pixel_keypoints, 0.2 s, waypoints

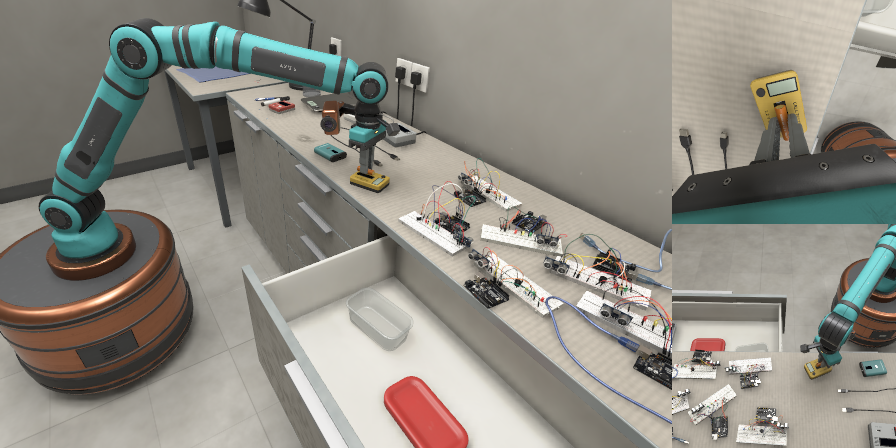R 83 -154 1071, 0 82 57, -59 46 -67, 13. Camera 756, 0 -82 -57

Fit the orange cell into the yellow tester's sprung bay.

R530358507531418503527423511
